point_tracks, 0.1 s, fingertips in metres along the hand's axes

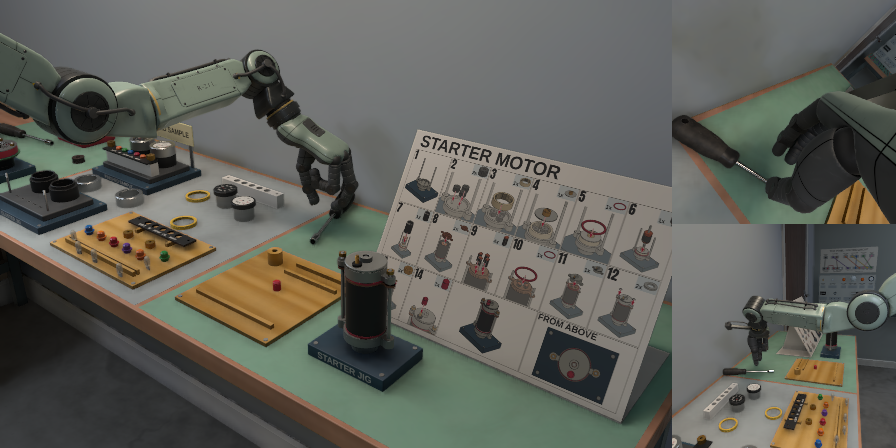R -19 -49 1315, 1 91 43, 94 13 -31, 27, tips 20 33 148, 31 79 150, 8 80 150, -14 49 80. Base. Camera 580, -1 -91 -42
0: (323.6, 136.1, 1.264)
1: (313.0, 195.5, 1.322)
2: (336.6, 198.6, 1.308)
3 thumb: (0.020, 0.033, 0.148)
4 index: (0.031, 0.079, 0.150)
5 middle: (0.008, 0.080, 0.150)
6 ring: (-0.014, 0.049, 0.080)
base: (0.000, 0.000, 0.000)

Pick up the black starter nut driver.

0: (323.7, 138.5, 1.266)
1: (313.3, 197.6, 1.324)
2: (336.4, 200.7, 1.310)
3 thumb: (0.020, 0.034, 0.149)
4 index: (0.031, 0.078, 0.150)
5 middle: (0.008, 0.079, 0.150)
base: (0.000, 0.000, -0.001)
